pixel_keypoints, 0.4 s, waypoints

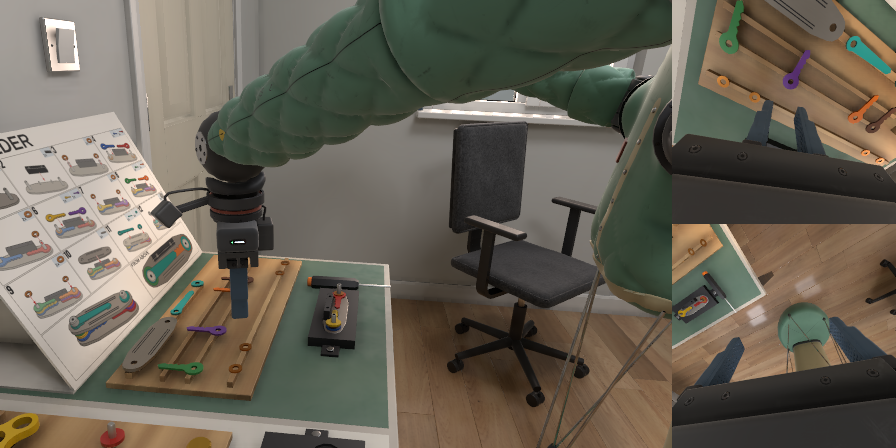R 139 -217 893, -4 95 32, 34 -29 89, 110. L -128 103 644, -3 95 32, -21 -32 92, 29. Base. Camera 1190, 4 -95 -32

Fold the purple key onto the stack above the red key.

R580220500 L378501500387615501376641499 B500500500
